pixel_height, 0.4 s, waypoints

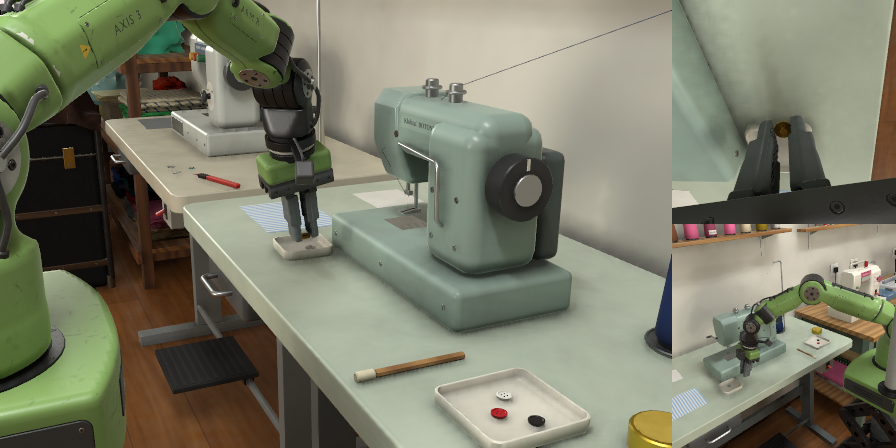R -50 329 1050, 9 97 23, -91 17 -38, 14. Camera 388, 0 29 96, 100 1 0

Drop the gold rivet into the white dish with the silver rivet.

R292223045505503498486
